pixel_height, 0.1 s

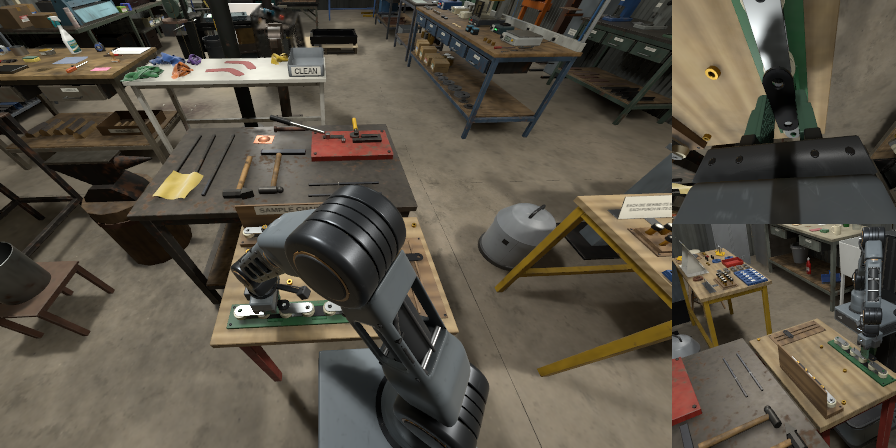R -174 644 280, 1 100 0, 5 0 -100, 28. Base. Camera 724, 0 75 66, 100 0 0

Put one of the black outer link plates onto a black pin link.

R272304070500500500489 B500500500
